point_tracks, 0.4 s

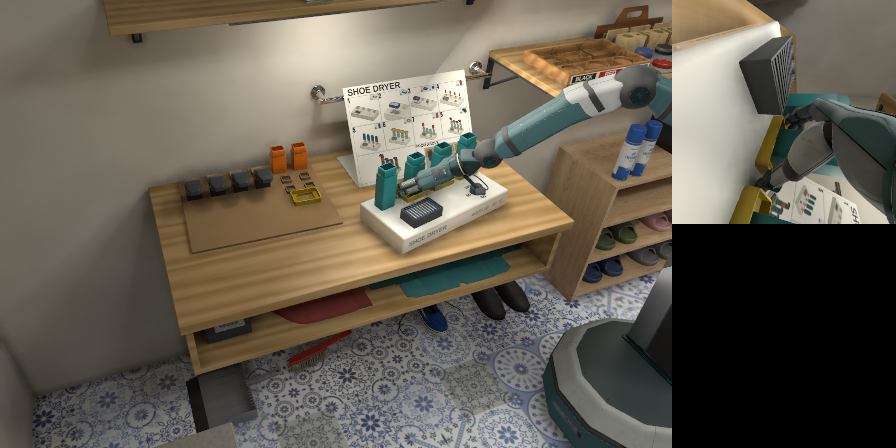R 217 -99 1541, -41 21 89, -87 21 -45, 89, tips 15 -5 124, 24 99 126, 6 99 125. Base. Camera 1751, 1 -78 -62
0: (436.1, 175.7, 1.435)
1: (427.2, 184.6, 1.566)
2: (396.0, 191.5, 1.517)
3: (0.015, -0.005, 0.124)
4: (0.024, 0.099, 0.126)
5: (0.006, 0.099, 0.125)
base: (0.000, 0.000, 0.000)

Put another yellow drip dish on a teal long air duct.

0: (437.8, 163.7, 1.412)
1: (428.7, 173.8, 1.543)
2: (396.9, 180.5, 1.494)
3: (0.015, -0.006, 0.124)
